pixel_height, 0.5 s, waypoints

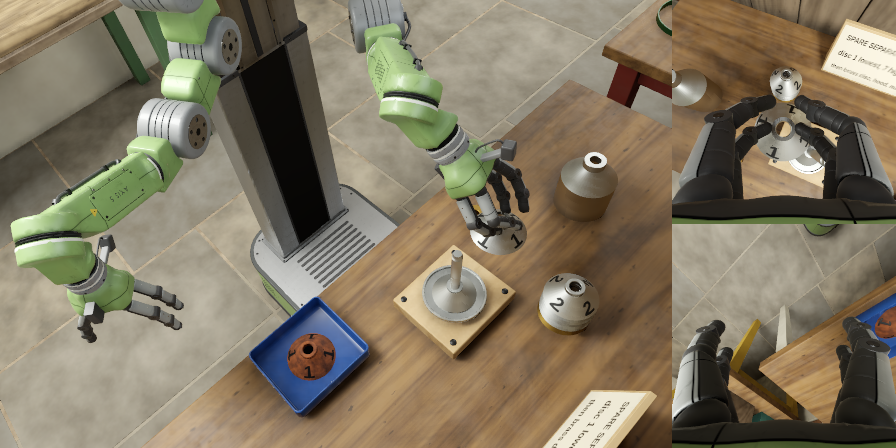R -454 785 387, 0 100 0, 100 0 9, 126, tips 18 -74 147, 18 74 147, -18 74 147, -18 -74 147. L 176 718 494, 57 76 -30, -46 0 -89, 19, tips 19 19 145, 18 -17 145, -18 -22 146, -18 21 146. Base. Camera 943, -11 81 57, 99 14 0

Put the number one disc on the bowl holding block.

R133320158t500500500i500500500m500500500r500500500 L467232244500497501501t500500500m500505499r500495499 B500500500
